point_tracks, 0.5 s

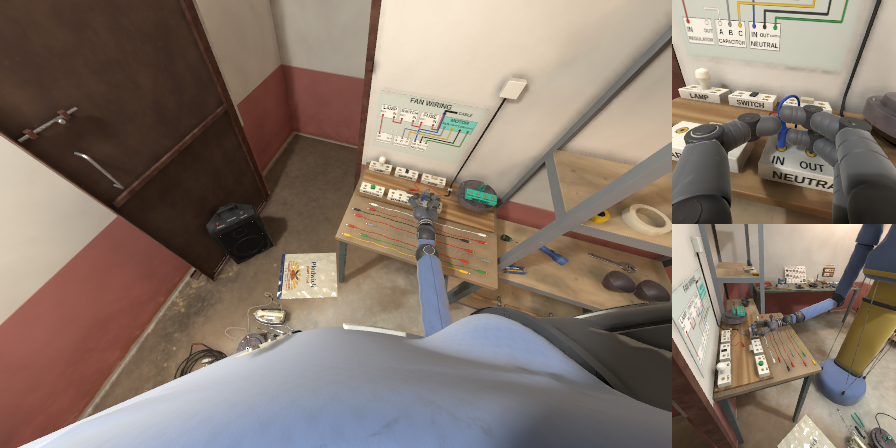R 444 -147 1126, 21 -77 60, 98 16 -13, 0, tips 0 -14 157, 15 4 159, -15 13 159. Base. Camera 1735, 0 -54 -84
0: (424.1, 211.5, 1.054)
1: (421.3, 193.5, 1.127)
2: (425.5, 194.1, 1.125)
3: (0.000, -0.014, 0.157)
4: (0.015, 0.004, 0.159)
5: (-0.015, 0.013, 0.159)
base: (0.000, 0.000, 0.000)

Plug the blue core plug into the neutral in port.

0: (423.8, 212.1, 1.059)
1: (421.0, 194.3, 1.133)
2: (425.1, 194.8, 1.130)
3: (0.000, 0.003, 0.148)
4: (0.015, -0.009, 0.151)
5: (-0.015, -0.001, 0.152)
